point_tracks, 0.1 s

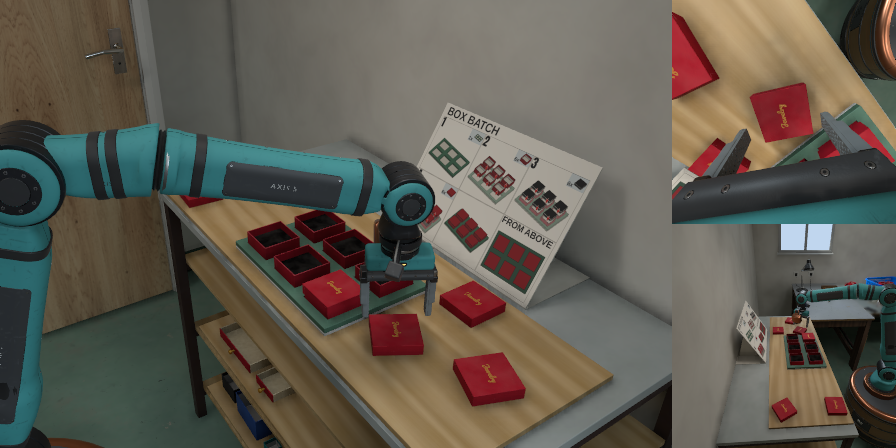R 105 146 1138, 0 86 50, -100 2 -3, 98. Camera 780, 0 -86 -50
0: (398.9, 248.6, 1.077)
1: (429.1, 306.2, 1.140)
2: (361.7, 307.7, 1.136)

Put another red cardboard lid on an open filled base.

0: (398.2, 258.1, 1.088)
1: (428.2, 314.6, 1.150)
2: (361.3, 316.2, 1.146)
